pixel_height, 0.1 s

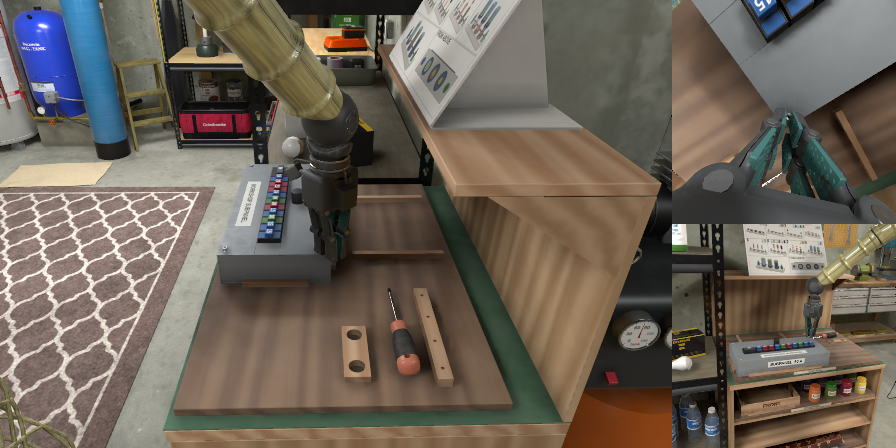R -7 462 716, 0 100 1, 75 -1 66, 7. Camera 558, 0 50 86, 100 -1 0

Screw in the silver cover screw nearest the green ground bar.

R324247094499560500493
